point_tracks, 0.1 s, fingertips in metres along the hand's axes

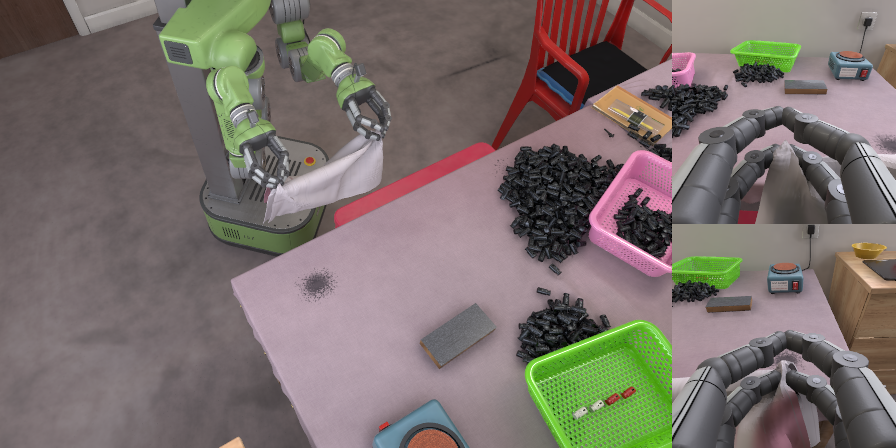R -130 -98 1112, 47 87 -16, -87 41 -28, 0, tips 18 -3 146, 18 5 148, -18 7 144, -18 -9 144. L 104 -222 1192, 50 84 -22, -85 44 -29, 0, tips 18 3 146, 18 -6 148, -18 -7 148, -18 6 148. Camera 1087, 0 -55 -84
0: (252.2, 132.6, 1.132)
1: (280.3, 176.6, 1.115)
2: (272.1, 180.1, 1.109)
3 thumb: (0.018, -0.003, 0.146)
4 index: (0.018, 0.005, 0.148)
5 middle: (-0.018, 0.007, 0.144)
6 ring: (-0.018, -0.009, 0.144)
10: (353.0, 89.3, 1.218)
11: (375.5, 130.6, 1.189)
12: (382.4, 127.3, 1.195)
13 thumb: (0.018, 0.003, 0.146)
14 index: (0.018, -0.006, 0.148)
15 middle: (-0.018, -0.007, 0.148)
16 ring: (-0.018, 0.006, 0.148)

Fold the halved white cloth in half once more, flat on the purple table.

0: (252.2, 133.7, 1.131)
1: (280.4, 177.8, 1.115)
2: (272.0, 181.4, 1.109)
3 thumb: (0.018, 0.029, 0.122)
4 index: (0.018, -0.043, 0.105)
5 middle: (-0.018, -0.032, 0.114)
6 ring: (-0.018, 0.032, 0.114)
10: (353.4, 90.4, 1.219)
11: (375.9, 131.6, 1.190)
12: (382.8, 128.4, 1.196)
13 thumb: (0.018, -0.030, 0.121)
14 index: (0.018, 0.042, 0.106)
15 middle: (-0.018, 0.042, 0.106)
16 ring: (-0.018, -0.042, 0.106)
